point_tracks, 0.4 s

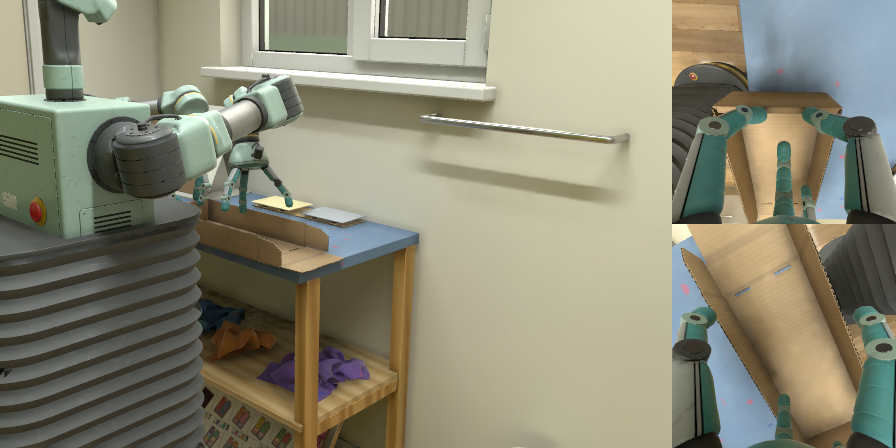R -195 -41 1650, 9 100 -2, -99 10 12, 142, tips 0 -86 144, 76 44 143, -76 44 143. L -368 -65 1789, -3 96 26, 17 -26 95, 47, tips 0 32 146, 27 -15 146, -27 -16 147. Base. Camera 483, 2 -97 -26
0: (247.2, 154.9, 1.653)
1: (285.6, 202.2, 1.640)
2: (218.5, 209.0, 1.661)
3: (0.000, -0.086, 0.144)
4: (0.076, 0.044, 0.143)
5: (-0.076, 0.044, 0.143)
10: (189.5, 150.6, 1.757)
11: (195.3, 194.5, 1.821)
12: (185.8, 200.3, 1.757)
13: (0.000, 0.032, 0.146)
14: (0.027, -0.015, 0.146)
15: (-0.027, -0.016, 0.147)
base: (0.000, 0.000, 0.000)

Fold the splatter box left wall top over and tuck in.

0: (247.4, 155.1, 1.654)
1: (285.8, 202.4, 1.641)
2: (218.7, 209.1, 1.661)
3: (0.000, -0.079, 0.146)
4: (0.069, 0.039, 0.147)
5: (-0.069, 0.040, 0.147)
10: (189.3, 154.3, 1.761)
11: (196.0, 197.6, 1.829)
12: (185.0, 204.3, 1.755)
13: (0.000, 0.041, 0.148)
14: (0.035, -0.019, 0.149)
15: (-0.030, -0.017, 0.147)
